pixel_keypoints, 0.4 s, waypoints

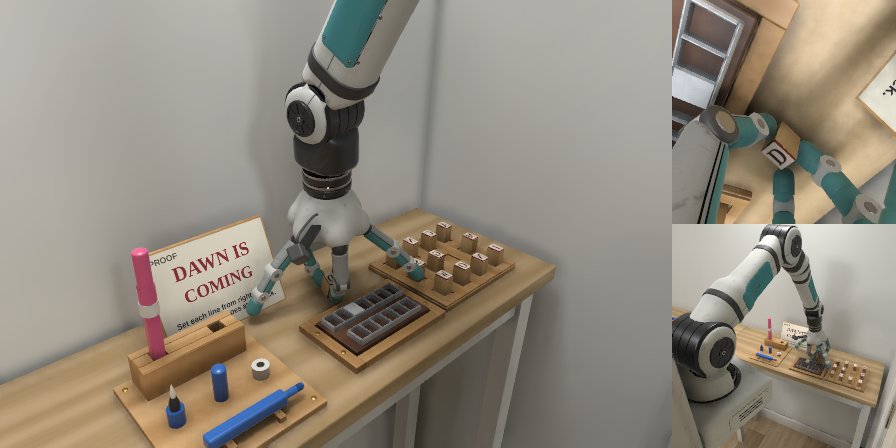R -7 78 733, 2 82 57, -29 -54 79, 28, tips 0 -23 148, 111 -36 130, 10 10 146, -17 23 147, -112 -36 129. Base. Camera 420, 1 -89 -45

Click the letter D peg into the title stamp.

R492478500498598510492576491t500511496i501500500m497497499r500500500l501500500 B500500500
